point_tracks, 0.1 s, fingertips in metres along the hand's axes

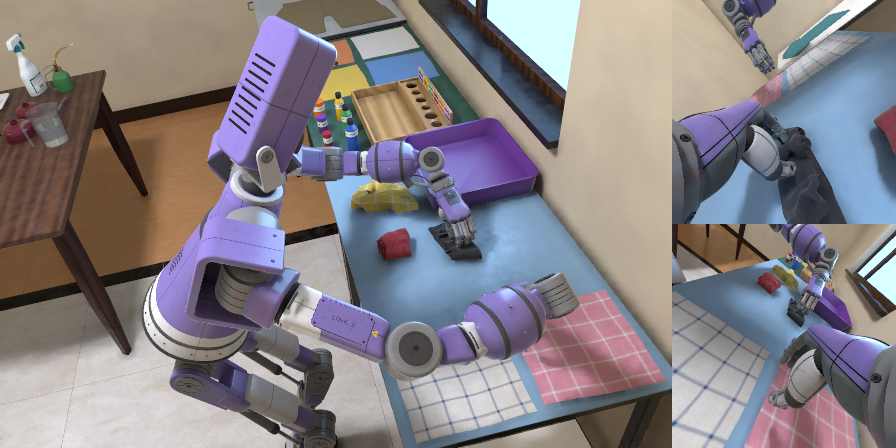R 389 213 1234, 13 74 66, -20 -63 75, 48, tips 15 15 124, 21 78 126, 4 79 125, -12 79 122. L 325 40 1533, 23 82 53, -33 -44 83, 31, tips 15 -24 124, 21 -71 125, 4 -70 125, -13 -70 121. Base. Camera 1876, -13 -74 -66
0: (517.1, 283.6, 1.155)
1: (519.6, 332.3, 1.209)
2: (506.1, 308.7, 1.260)
3 thumb: (0.015, 0.015, 0.124)
4 index: (0.021, 0.078, 0.126)
5 middle: (0.004, 0.079, 0.125)
6 ring: (-0.012, 0.079, 0.122)
10: (449.1, 200.4, 1.470)
11: (449.8, 233.2, 1.554)
12: (459.3, 241.9, 1.512)
13 thumb: (0.015, -0.024, 0.124)
14 index: (0.021, -0.071, 0.125)
15 middle: (0.004, -0.070, 0.125)
16 ring: (-0.013, -0.070, 0.121)
base: (0.000, 0.000, 0.000)

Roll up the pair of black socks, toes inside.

0: (517.1, 283.6, 1.155)
1: (519.7, 332.4, 1.209)
2: (506.1, 308.7, 1.260)
10: (450.5, 201.0, 1.464)
11: (449.0, 231.6, 1.556)
12: (459.7, 242.2, 1.511)
13 thumb: (0.015, -0.020, 0.124)
14 index: (0.021, -0.074, 0.125)
15 middle: (0.004, -0.074, 0.125)
16 ring: (-0.013, -0.074, 0.121)
